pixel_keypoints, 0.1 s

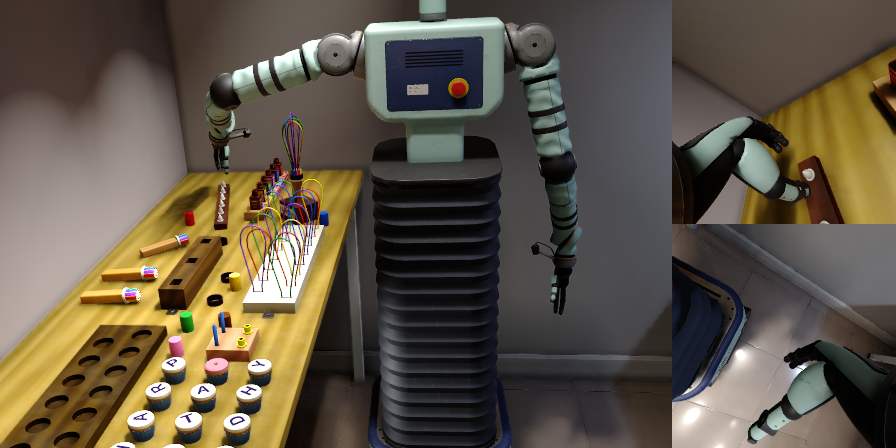R 624 230 2097, -27 90 -33, 38 41 83, 81, tips 13 -10 103, 18 89 104, 3 90 105. L -358 -178 2348, 7 93 37, 40 32 -86, 53, tips 12 -6 104, 17 -72 105, 3 -72 105. Base. Camera 1588, -6 -93 -37

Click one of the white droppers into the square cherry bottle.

R724561500t500500500i500500500m500500500 L382370503390427504383420500t500500500i500500500m500500500 B500500500
